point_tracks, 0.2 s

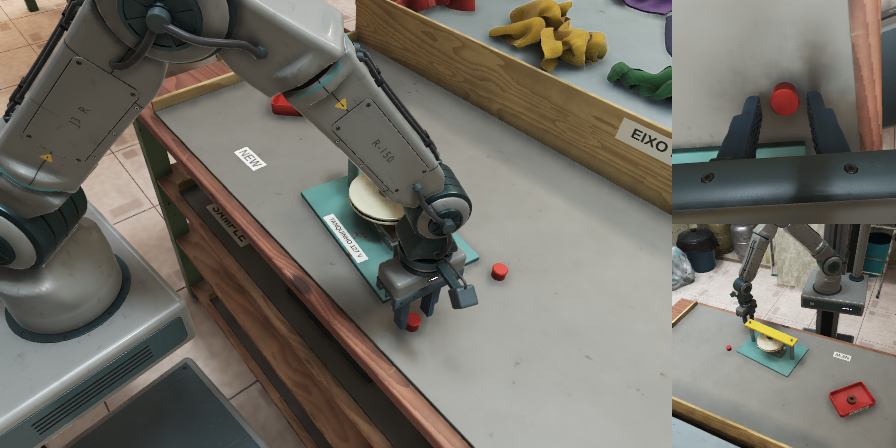R 114 131 747, 1 71 71, -88 34 -33, 36. Base. Camera 661, 0 -71 -70
0: (422.3, 258.3, 0.662)
1: (428.7, 304.6, 0.757)
2: (396.8, 320.0, 0.738)
base: (0.000, 0.000, 0.000)

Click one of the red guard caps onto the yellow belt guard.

0: (421.1, 264.7, 0.671)
1: (427.5, 309.7, 0.766)
2: (396.0, 325.0, 0.747)
